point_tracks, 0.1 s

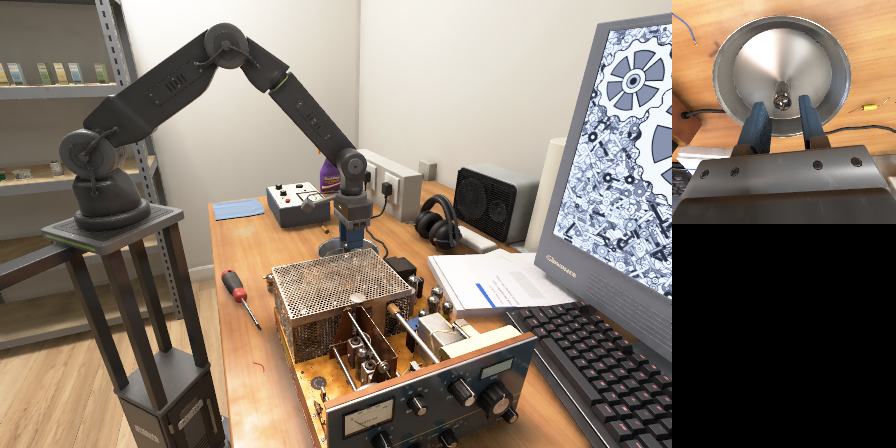R 36 36 806, 1 91 41, -35 -38 85, 34. Camera 435, -1 -91 -41
0: (350.5, 190.3, 0.756)
1: (354.7, 243.1, 0.783)
2: (345.8, 233.5, 0.829)

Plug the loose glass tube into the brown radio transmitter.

0: (345.5, 175.3, 0.734)
1: (350.0, 230.1, 0.761)
2: (341.1, 221.0, 0.807)
